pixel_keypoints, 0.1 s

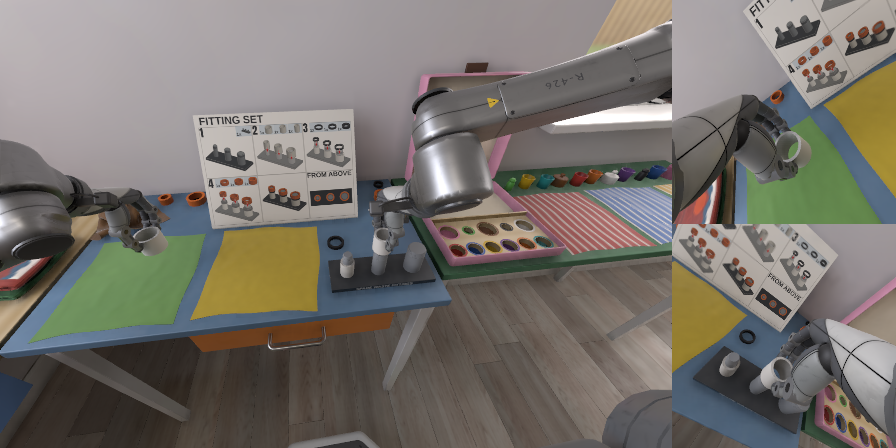R 102 25 510, -2 74 67, -14 -67 73, 33, tips 15 26 134, 26 76 135, 8 74 135, -11 47 60. L -403 24 522, 0 74 67, 14 66 -74, 41, tips 14 -20 134, 26 -79 135, 7 -77 135, -11 -47 60. Base. Head -8 42. Camera 1245, 0 -74 -67

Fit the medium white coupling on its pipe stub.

R558447509550529518545510496t500530490i498484495m499485495r500500499 L275444501305527512314504490t497479496i498512498m500508498r500500500 B500500500 E501500
